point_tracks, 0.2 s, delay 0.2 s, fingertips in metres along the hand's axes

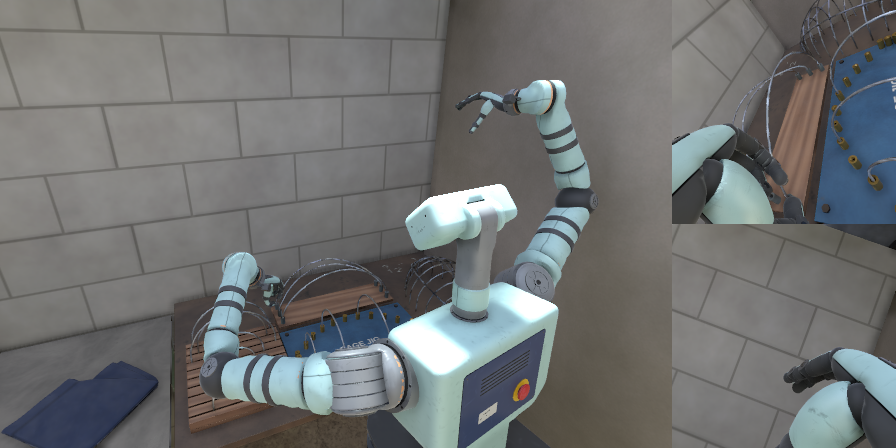R 363 -297 1024, -62 50 60, -17 -83 52, 81, tips 13 -10 103, 18 89 104, 3 90 105. L -181 238 1106, 12 92 37, -43 39 -82, 6, tips 15 -26 91, 15 -53 92, 5 -37 62. Base. Camera 827, 0 -92 -40
0: (503.2, 85.4, 0.952)
1: (471.3, 129.3, 0.998)
2: (458.5, 104.8, 1.051)
3 thumb: (0.013, -0.010, 0.103)
4 index: (0.018, 0.089, 0.104)
5 middle: (0.003, 0.090, 0.105)
10: (267.6, 267.1, 1.061)
11: (272.7, 304.3, 1.095)
12: (277.6, 299.4, 1.116)
13 thumb: (0.015, -0.026, 0.091)
14 index: (0.015, -0.053, 0.092)
15 middle: (0.005, -0.037, 0.062)
base: (0.000, 0.000, 0.000)

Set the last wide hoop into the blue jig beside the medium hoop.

10: (248.2, 265.0, 1.071)
11: (255.5, 301.1, 1.109)
12: (258.3, 295.9, 1.132)
15 middle: (0.005, -0.037, 0.063)
